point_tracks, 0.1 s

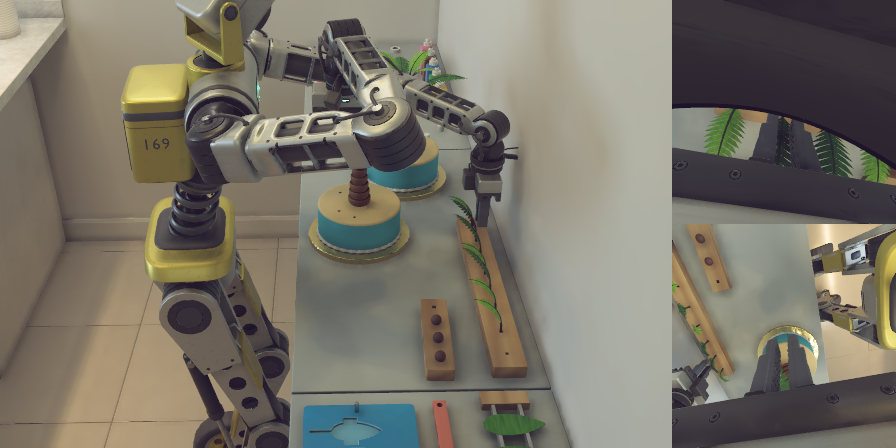R 15 -134 1477, 1 84 54, -100 1 1, 10. L 307 -12 1722, 1 84 54, 1 54 -84, 14. Base. Camera 1001, -1 -84 -54
0: (343.3, 86.7, 1.412)
1: (352.0, 148.6, 1.477)
2: (335.1, 148.8, 1.477)
10: (485.6, 167.1, 1.658)
11: (481.8, 221.7, 1.707)
12: (479.3, 213.1, 1.736)
base: (0.000, 0.000, 0.000)

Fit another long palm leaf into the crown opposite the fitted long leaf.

0: (343.3, 86.7, 1.412)
1: (352.0, 148.7, 1.476)
2: (335.2, 148.8, 1.476)
10: (485.5, 176.6, 1.669)
11: (481.9, 230.5, 1.719)
12: (479.3, 221.8, 1.748)
